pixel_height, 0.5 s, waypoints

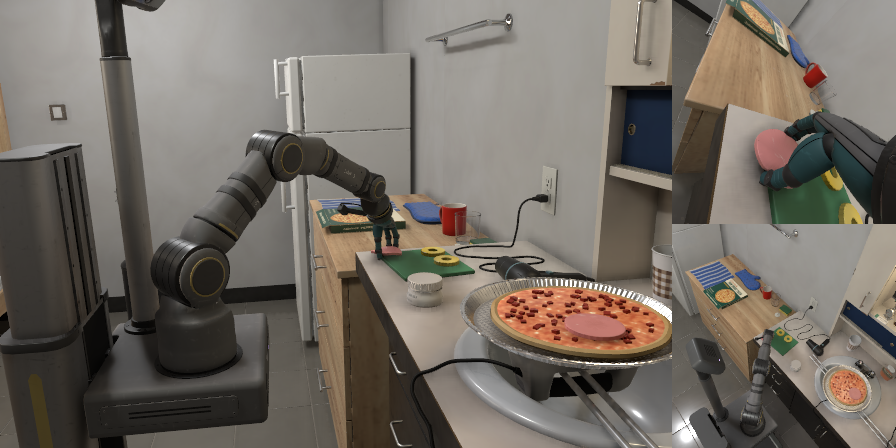R 110 417 1373, 0 100 0, 52 0 86, 52, tips 13 11 106, 18 74 106, 4 76 105. Base. Camera 493, -1 24 97, 100 3 0

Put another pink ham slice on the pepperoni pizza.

R384248083500500500490t500502499i500495499m500492500 B500500500
